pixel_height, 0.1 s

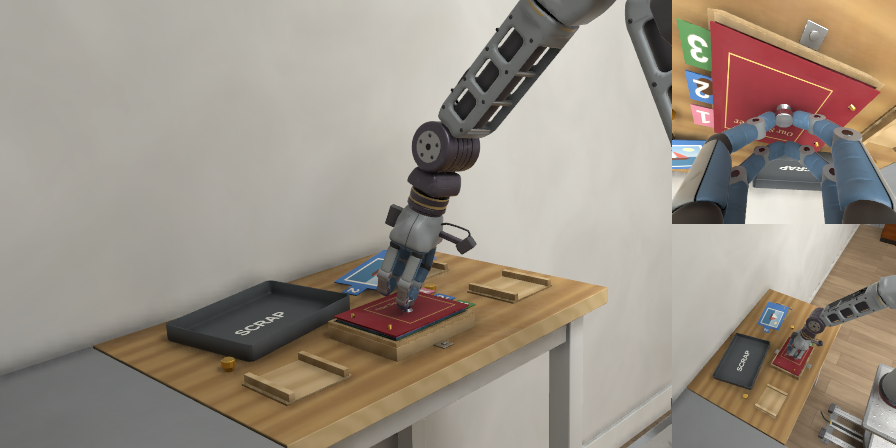R 72 427 1254, -31 94 15, -43 0 -90, 14, tips 19 -15 145, 18 16 146, -18 5 142, -18 -5 142. Base. Camera 492, -1 24 97, 100 6 0

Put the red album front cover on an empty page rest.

R396289070500500500486t500522490i500468483m500480489r500520489 B500500500
